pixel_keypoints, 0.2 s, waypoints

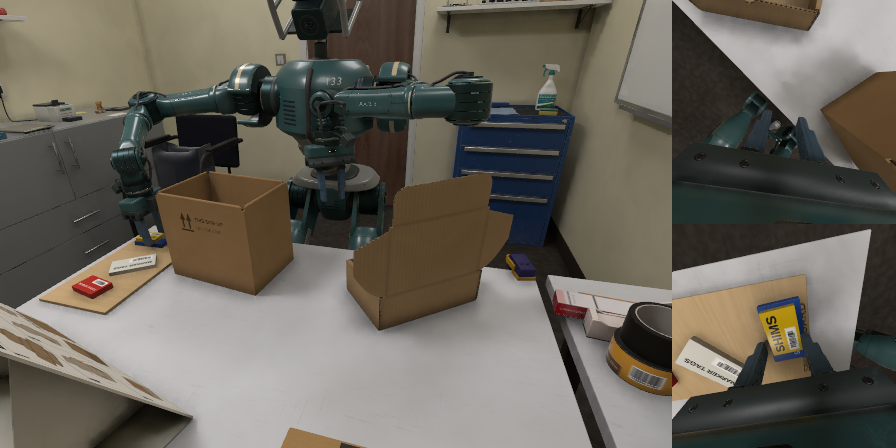R -487 32 990, 11 90 43, 23 -44 87, 48. L -8 -70 887, 7 95 29, -95 15 -27, 34. Base. Camera 478, -2 -90 -43

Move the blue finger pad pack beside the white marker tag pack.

R305450501308523491329503507 L491380500484457499505453499 B500500500
